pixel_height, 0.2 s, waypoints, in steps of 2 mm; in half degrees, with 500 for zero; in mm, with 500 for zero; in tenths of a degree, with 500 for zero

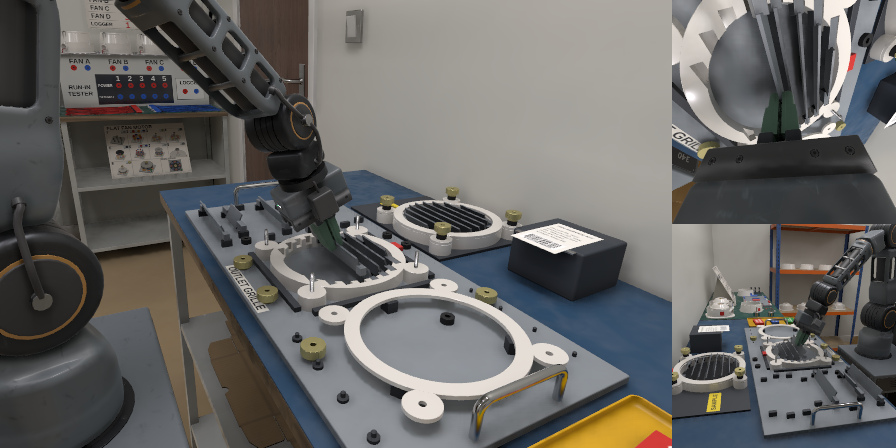R -2 265 647, 35 92 19, 81 -40 43, 2. Base. Camera 1129, 1 35 94, 100 -3 0

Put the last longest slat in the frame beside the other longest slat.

R328238431500499500499 B500500500
